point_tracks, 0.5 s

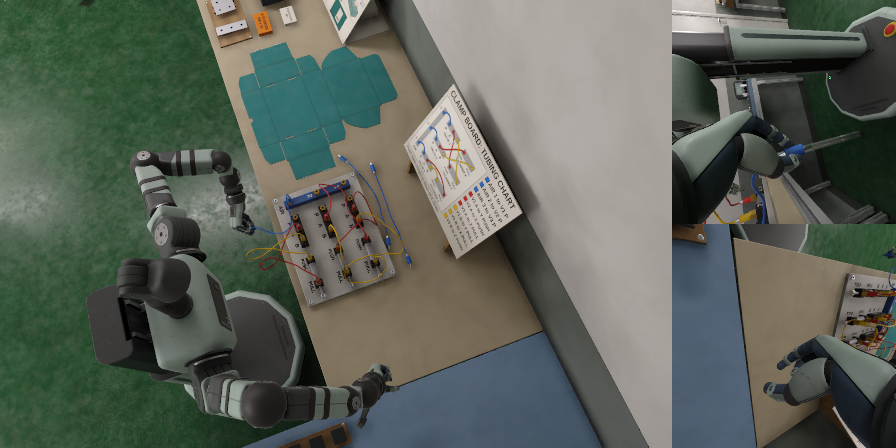R 153 435 1397, 75 35 56, -40 -42 81, 13, tips 13 22 105, 13 58 106, 5 36 62, -8 34 56. L -290 23 1745, 60 54 59, 42 -84 34, 3, tips 14 -27 104, 14 -48 106, 6 -38 52, -8 -36 47. Base. Camera 2408, -4 -34 -94
0: (359.2, 373.9, 1.330)
1: (394.0, 386.3, 1.384)
2: (388.1, 378.3, 1.411)
3: (0.013, 0.022, 0.105)
4: (0.013, 0.058, 0.106)
5: (0.005, 0.036, 0.062)
6: (-0.008, 0.034, 0.056)
10: (224.5, 210.2, 1.674)
11: (251.8, 226.8, 1.749)
12: (248.5, 232.6, 1.741)
13: (0.014, -0.027, 0.104)
14: (0.014, -0.048, 0.106)
15: (0.006, -0.038, 0.052)
16: (-0.008, -0.036, 0.047)
base: (0.000, 0.000, 0.000)

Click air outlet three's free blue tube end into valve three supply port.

0: (359.3, 374.0, 1.330)
1: (394.1, 386.4, 1.384)
2: (388.1, 378.2, 1.411)
3: (0.013, 0.022, 0.104)
4: (0.012, 0.058, 0.106)
10: (228.1, 197.2, 1.609)
11: (253.6, 221.1, 1.672)
12: (249.3, 225.4, 1.667)
13: (0.015, -0.041, 0.100)
14: (0.016, -0.034, 0.101)
